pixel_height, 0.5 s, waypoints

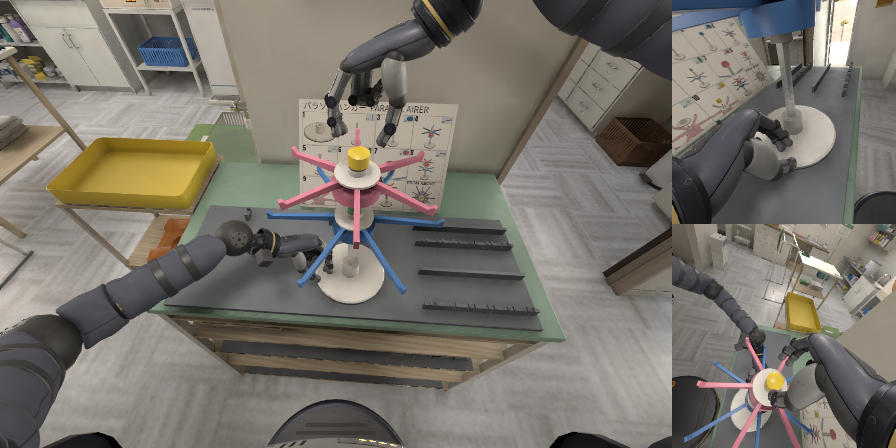R 35 219 346, -11 96 -25, -92 -1 40, 48, tips 15 15 124, 24 79 126, 6 76 125, -10 40 66, -21 39 60. L -31 588 330, 44 85 -28, -74 17 -65, 15, tips 15 -28 125, 23 -59 125, 6 -58 124, -10 -41 61, -22 -40 55. Base. Head 0 51. Camera 628, 0 78 63, 100 0 0

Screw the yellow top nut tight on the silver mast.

R359132406524413499487t500505500i500493500m500497500r500500499l500500500 L322271036500499500485t500492498i500500499m500500500r500500500l500501500 B500500500
